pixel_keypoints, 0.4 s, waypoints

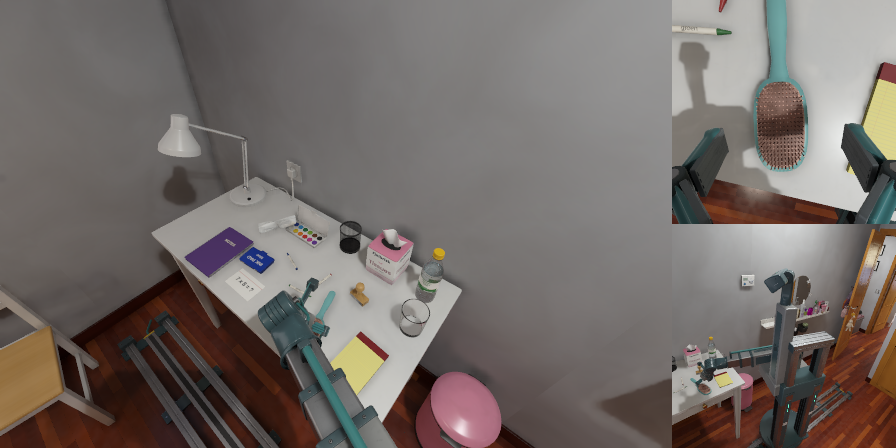R -75 279 815, 18 41 90, 91 28 -31, 96. Base. Head 52 42. Camera 1593, 0 -74 -67

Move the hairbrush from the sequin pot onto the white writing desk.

R459632432455628442493653439 B500500500
